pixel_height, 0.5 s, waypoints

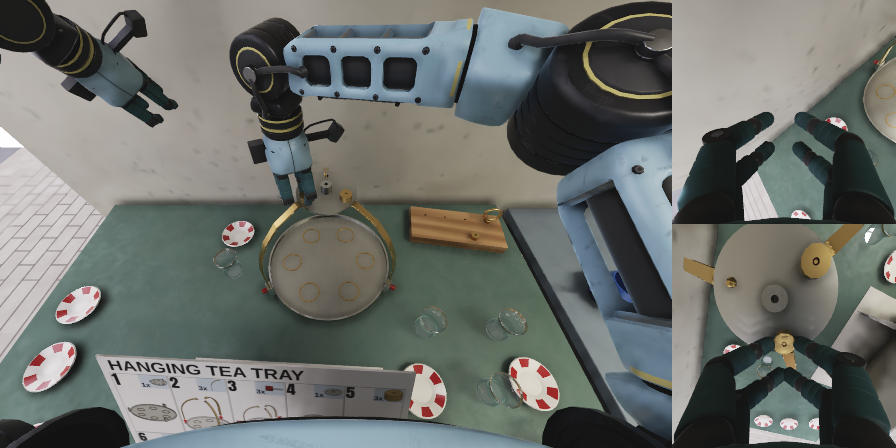R -74 332 323, 0 100 -1, 36 -1 -93, 16, tips 19 -16 130, 19 17 130, -19 5 127, -19 -5 127. L -326 224 450, 0 77 64, 71 45 -54, 21, tips 19 18 131, 19 -18 131, -19 -18 131, -19 18 131. Base. Head 0 52. Camera 632, 0 79 61, 100 0 0

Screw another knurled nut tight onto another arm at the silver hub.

R294191301501552500485t500524487i500463477m500473481r500527481 L155102409500500500501t500500500i500499500m500499500r500500500 B500500500
